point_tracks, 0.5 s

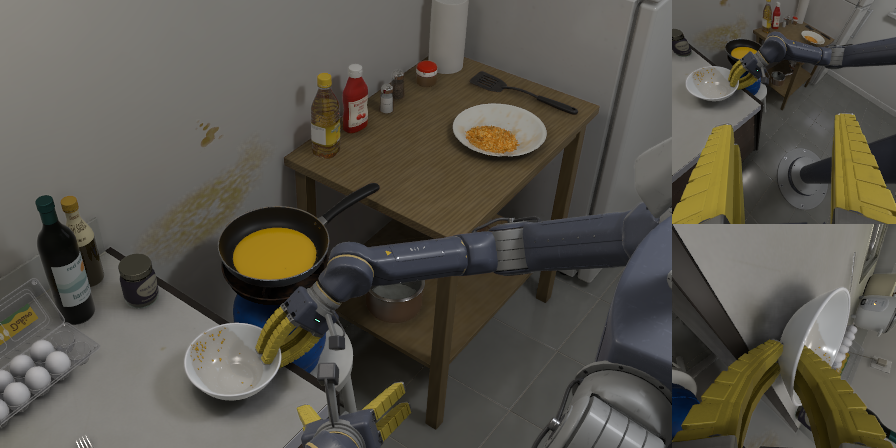R -132 256 1655, -67 72 16, -60 -41 -69, 2. L 26 264 1248, 15 -13 98, 95 -26 -18, 110. Camera 1298, -1 -76 -65
0: (307.6, 313.1, 1.636)
1: (269.3, 359.2, 1.663)
2: (261.8, 355.7, 1.648)
10: (341.4, 437.9, 1.130)
11: (396.9, 396.4, 1.236)
12: (310.8, 416.8, 1.260)

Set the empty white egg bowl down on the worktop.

0: (307.0, 313.0, 1.636)
1: (271.9, 360.5, 1.669)
2: (258.2, 354.3, 1.641)
10: (341.4, 437.9, 1.130)
11: (396.9, 396.4, 1.236)
12: (310.8, 416.7, 1.260)
